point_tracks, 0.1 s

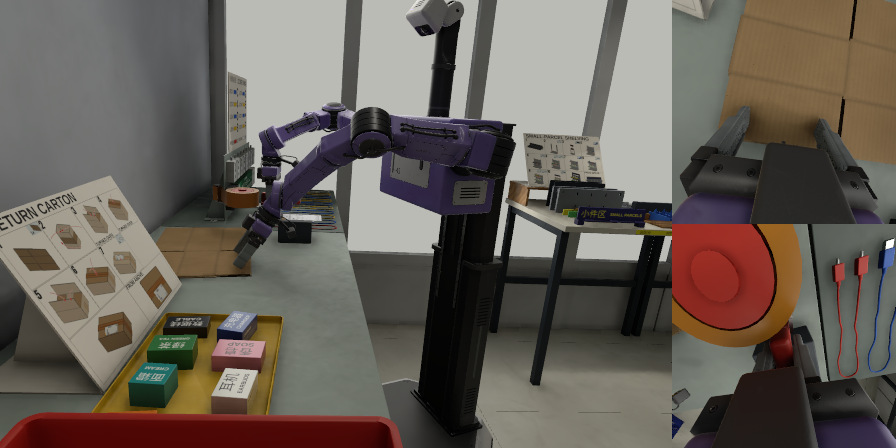R -219 -75 1488, -5 97 25, 3 -25 97, 26. L -269 89 1227, -59 80 12, -20 -29 93, 94. Base. Camera 438, 5 -97 -25
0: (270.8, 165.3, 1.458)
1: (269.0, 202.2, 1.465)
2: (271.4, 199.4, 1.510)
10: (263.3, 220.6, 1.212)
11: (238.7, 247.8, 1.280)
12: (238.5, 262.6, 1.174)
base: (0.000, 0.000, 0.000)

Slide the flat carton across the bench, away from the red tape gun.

0: (270.9, 164.9, 1.457)
1: (269.0, 201.5, 1.469)
2: (270.9, 199.4, 1.505)
10: (271.6, 220.5, 1.221)
11: (248.3, 248.9, 1.290)
12: (250.2, 263.7, 1.184)
